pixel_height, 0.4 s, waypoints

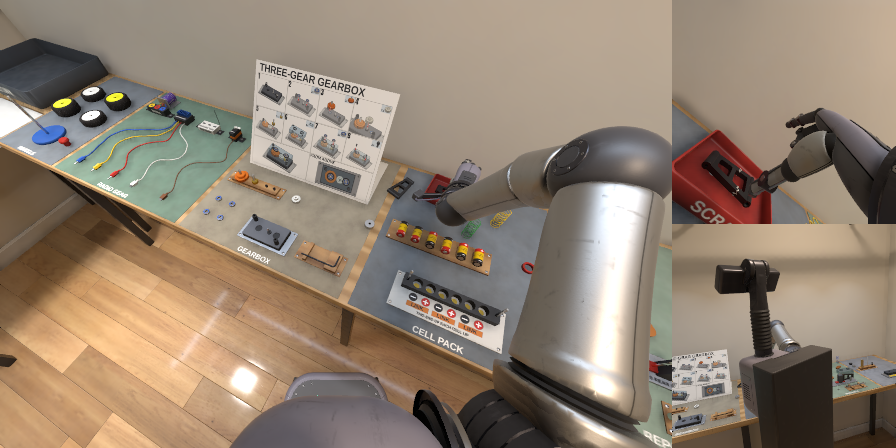R 335 521 498, 33 78 53, 42 -62 66, 61, tips 12 -10 103, 13 89 104, 5 37 63, -9 34 56. Base. Head 0 56. Camera 619, 0 83 56, 100 0 0

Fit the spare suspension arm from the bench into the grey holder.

R460172120498497500473t500518501i499478502m500500500r500500500 B500500500 E500499
